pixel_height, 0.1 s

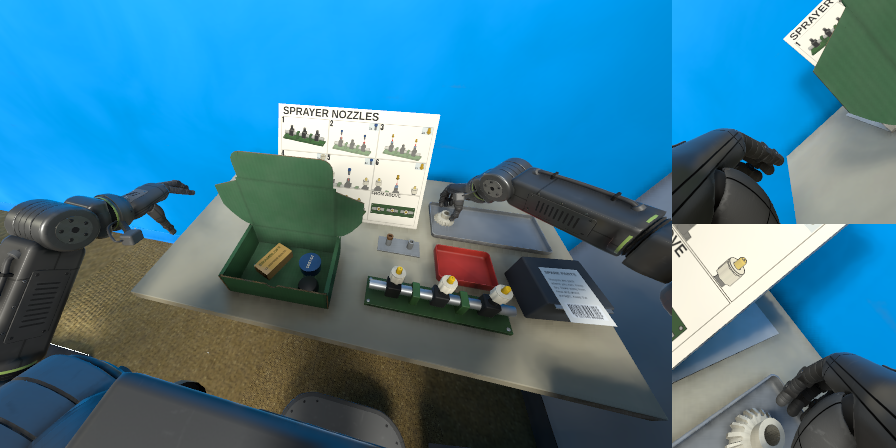R 321 446 467, 0 100 0, -9 0 100, 45, tips 13 11 105, 18 68 106, 3 68 106, -11 68 102, -23 70 93. L -360 360 377, 10 91 41, -20 42 -88, 81, tips 13 10 103, 18 -89 104, 3 -89 105, -11 -90 102, -24 -88 86. Base. Camera 487, 0 73 68, 100 0 0

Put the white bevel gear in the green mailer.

R445212032500500500477t500512500i500488500m500487500r500487500l499494498 L180210127 B500500500
